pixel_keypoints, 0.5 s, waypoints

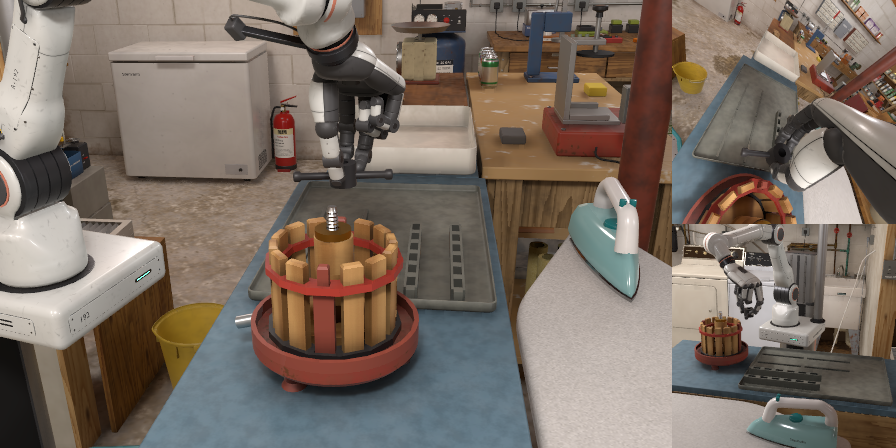R 14 -85 984, 2 92 39, 41 -37 83, 28, tips 21 38 176, 34 90 178, 9 86 177, -14 61 80, -31 59 72. Base. Camera 538, -2 -93 -38

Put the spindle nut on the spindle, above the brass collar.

R497267375492415384503403376t503524493i498486496m499490496r500500500l501500500 B500500500
